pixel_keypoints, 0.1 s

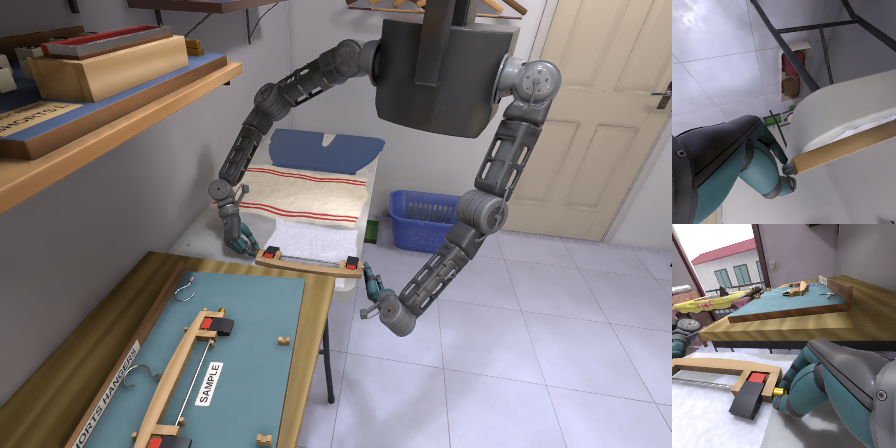R -257 86 1183, 63 70 33, -19 55 -81, 3, tips 16 35 125, 16 60 126, 7 45 63, -10 43 56. L 93 138 1145, -28 -83 48, -2 -50 -87, 12, tips 15 -28 125, 15 -66 126, 6 -44 74, -10 -40 66. Base. Camera 1500, 4 -83 -56

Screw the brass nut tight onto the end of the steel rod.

R392499500420537497418541503t502511497i501488497m500500500r500500500 L542620500529561497529569504t500501500i500500499m500500500r500500500 B500500500
